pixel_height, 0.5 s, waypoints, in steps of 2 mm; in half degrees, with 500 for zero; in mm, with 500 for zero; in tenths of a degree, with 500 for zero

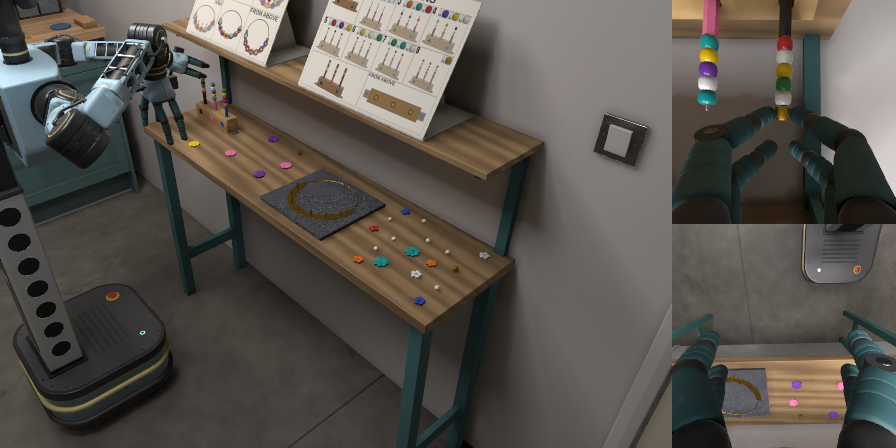R -422 635 1287, 0 100 0, -66 0 75, 112, tips 19 -66 131, 19 66 131, -19 66 131, -19 -66 131. L -463 730 1939, 66 47 59, -67 0 75, 11, tips 19 12 131, 19 -15 131, -19 -14 131, -19 13 131. Base. Camera 1706, 0 58 81, 100 -1 0

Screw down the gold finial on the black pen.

R163127536500500499500m500500500r500500500 L201069487500506500489t500490496i500514495m500514496r500485495 B500500500
